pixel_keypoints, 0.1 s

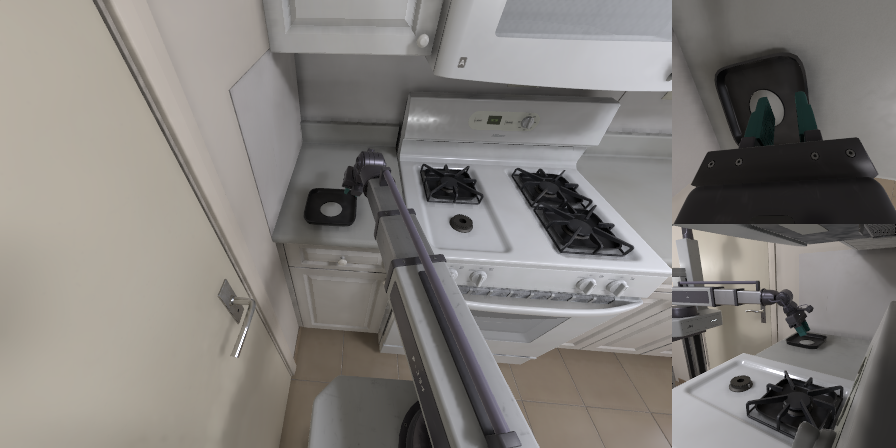R 58 -121 889, -21 25 95, 96 24 15, 28. Camera 1568, 0 -68 -73

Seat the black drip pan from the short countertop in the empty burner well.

R531428488513448489526453489
